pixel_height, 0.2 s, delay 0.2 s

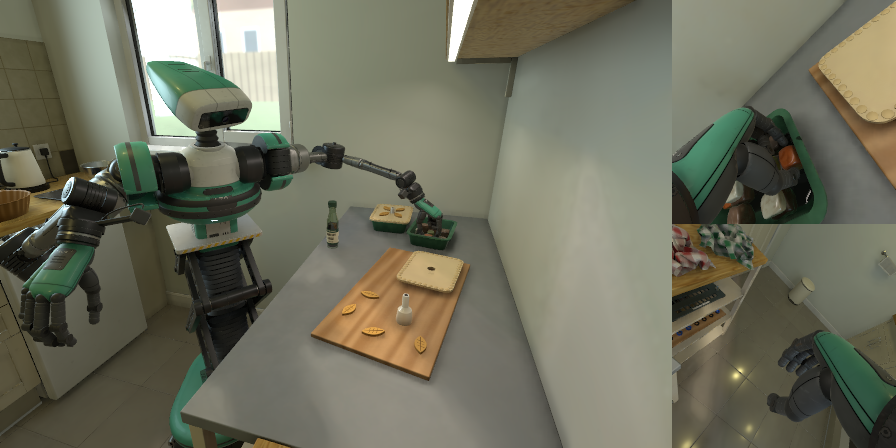R -424 364 462, 0 100 0, -10 0 -99, 40, tips 15 19 124, 21 74 125, 4 74 126, -12 75 122, -27 77 109. L 341 494 1151, 0 100 0, -90 0 43, 20, tips 15 -22 125, 15 -71 125, 6 -43 72, -10 -40 62, -21 -39 58. Base. Camera 540, 0 36 93, 100 0 0

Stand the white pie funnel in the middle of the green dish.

R079327177500500500501t500499500i500500501m500500500r500500500l500500500 L428234048500500500499t500500500i500501500m500500502r500500503l500500501 B500500500
